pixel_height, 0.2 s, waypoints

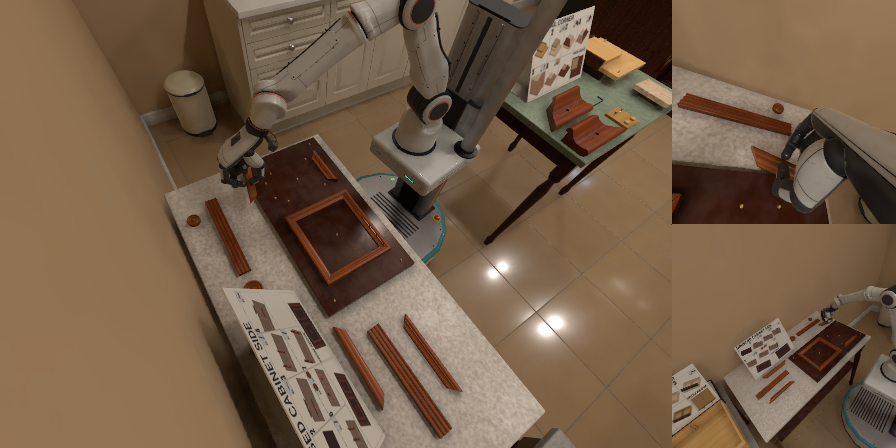R -223 801 614, 14 99 -8, -97 12 -21, 0, tips 24 53 155, 26 81 157, 9 64 89, -15 61 80, -31 60 72. Base. Camera 873, 6 86 51, 100 -7 0

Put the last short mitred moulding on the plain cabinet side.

R260184072498482498500t501509496i501492496m500500500r500500500l501499501
